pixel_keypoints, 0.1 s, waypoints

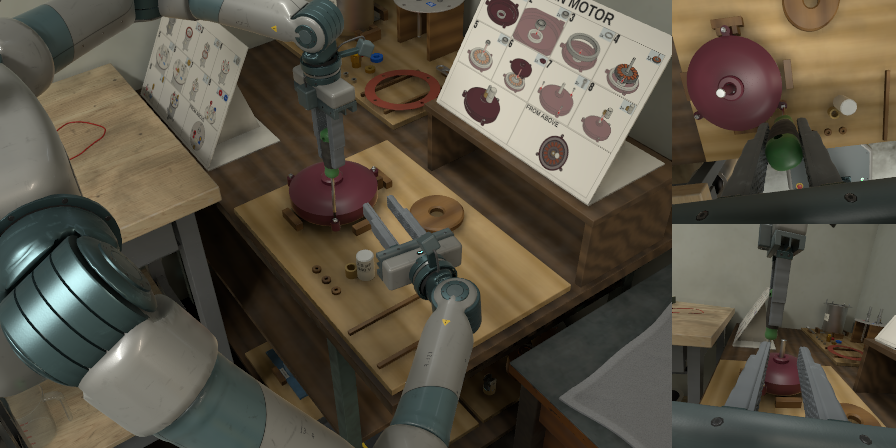R 77 -27 1318, -39 -58 71, 92 -31 25, 34. L -8 -126 1418, 9 75 65, 56 51 -66, 33. Base. Camera 1055, -8 -75 -66

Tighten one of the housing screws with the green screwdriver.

R576538500529482500557468500 L488313502498398511489394493 B500500500
